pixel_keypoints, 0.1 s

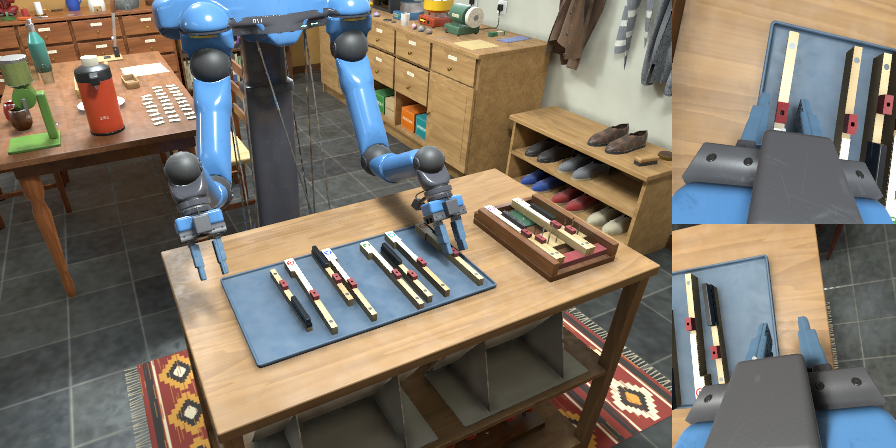R -254 99 1087, 29 95 -5, -90 25 -37, 34. L 291 58 1285, 27 96 -6, -91 24 -35, 34. Base. Camera 775, -2 -85 -52

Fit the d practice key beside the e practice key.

R361487500 L603464500614535504620532495 B500500500
